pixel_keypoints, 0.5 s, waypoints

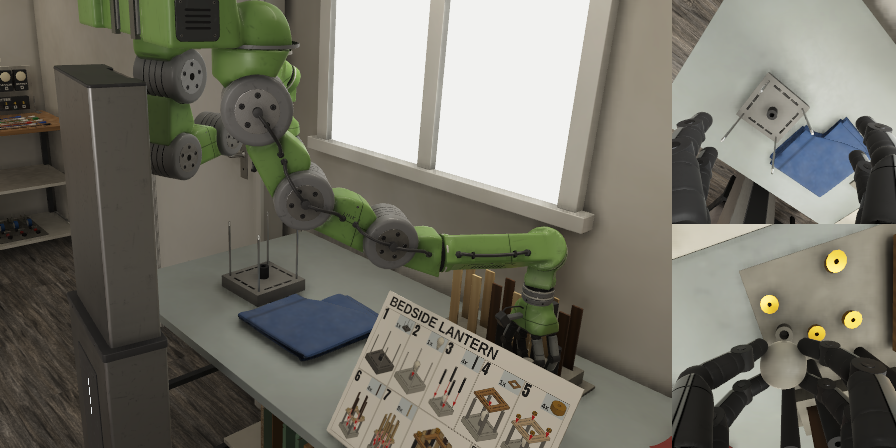R 381 285 1315, -3 94 34, -43 -32 84, 26, tips 19 -22 146, 18 20 146, -18 20 146, -18 -21 146. L -152 -157 1843, -4 94 33, 99 8 -12, 126, tips 18 74 147, 18 -74 147, -18 -74 147, -18 74 147. Base. Camera 826, 4 -94 -34

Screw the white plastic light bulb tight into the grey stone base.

R704556471701646477691636467t500512496i500483494m500483494r500517494 L446352500471418500420412500 B500500500
